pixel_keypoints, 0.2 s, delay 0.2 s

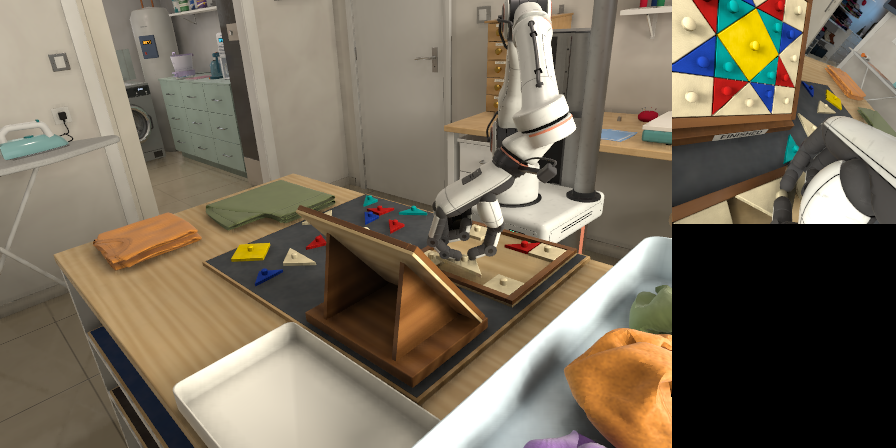R 250 70 936, 10 91 40, -98 2 19, 0, tips 24 50 154, 26 80 156, 9 63 95, -14 59 84, -31 58 76. Base. Camera 510, -10 -91 -40

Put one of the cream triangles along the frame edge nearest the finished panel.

R626468499630553499622553498t500502499i500498499m500499500r500500500l501499501 B500500500
